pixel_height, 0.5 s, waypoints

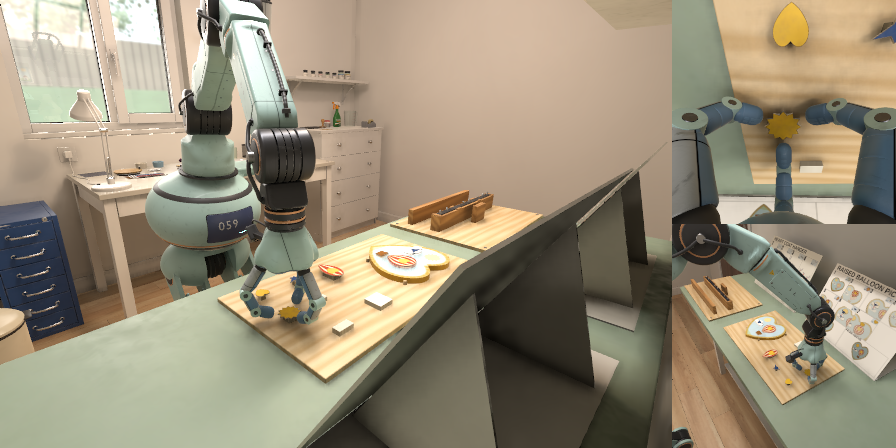R -72 316 492, 0 100 1, 96 -1 27, 47, tips 0 -31 132, 27 16 132, -27 16 132. Base. Camera 335, 0 32 95, 100 -1 0

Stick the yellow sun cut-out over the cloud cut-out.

R288312019500500500469t500509499i490494499m510495498
